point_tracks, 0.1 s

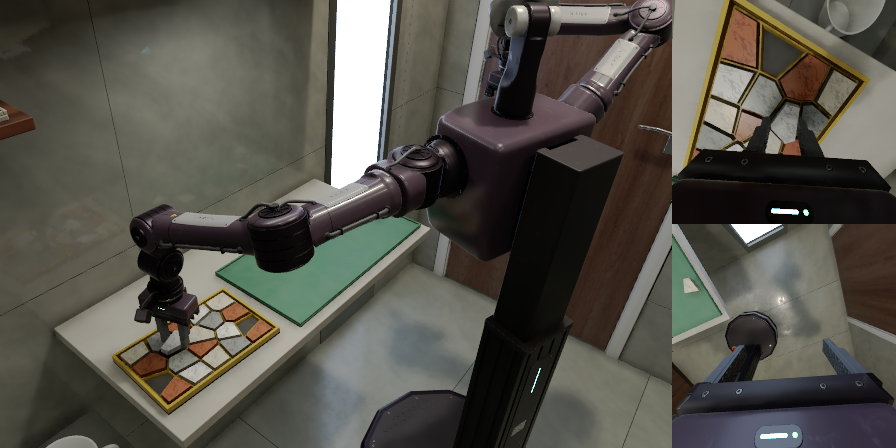R 467 -316 1549, -3 83 56, 82 -29 48, 110. L -343 243 1162, -4 83 56, -95 -21 24, 37. Base. Camera 908, 3 -83 -56
0: (508.8, 70.1, 1.482)
1: (483.9, 116.3, 1.517)
2: (515.1, 107.3, 1.580)
10: (166.3, 294.8, 1.094)
11: (162.2, 333.7, 1.169)
12: (185.9, 340.6, 1.155)
base: (0.000, 0.000, 0.000)

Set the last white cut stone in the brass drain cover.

0: (508.8, 70.1, 1.481)
1: (483.9, 116.3, 1.517)
2: (515.0, 107.3, 1.580)
10: (166.6, 297.3, 1.099)
11: (164.4, 336.4, 1.172)
12: (184.4, 342.3, 1.161)
